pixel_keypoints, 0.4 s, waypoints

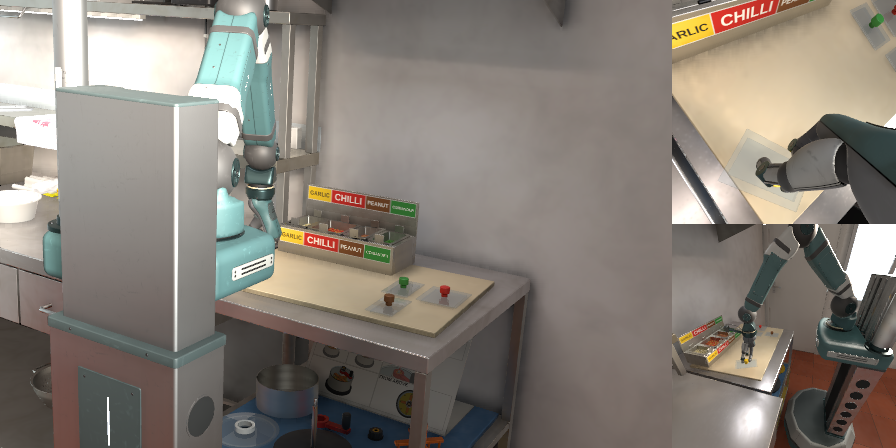R -205 61 1837, -62 70 34, 74 68 -4, 0, tips 39 47 119, 21 42 64, 5 43 114. Base. Camera 1395, 5 -97 -25

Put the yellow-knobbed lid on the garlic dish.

R456450513424499520430509518t496501500i500499501m500499500 B500500500
